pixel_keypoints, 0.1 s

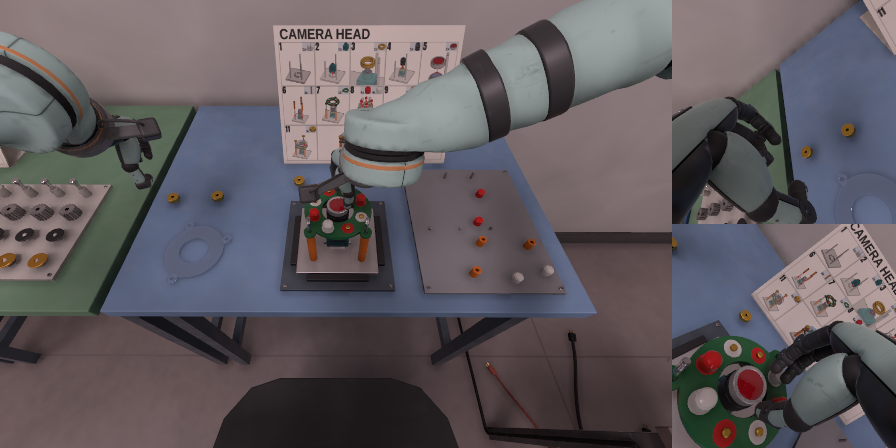R 14 -50 463, 0 57 82, -21 -80 56, 27, tips 12 19 105, 20 59 105, 5 59 105. L -284 -82 431, 0 58 82, 35 77 -54, 25, tips 13 -13 91, 13 -66 91, 5 -36 63. Base. Head 0 48. Camera 509, 0 -58 -82

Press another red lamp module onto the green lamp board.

R547360526539468515535433522t500498500i500502500m500502500 L262309501315435497316403503t500500500i500500500m500500500 B500500500 E500500
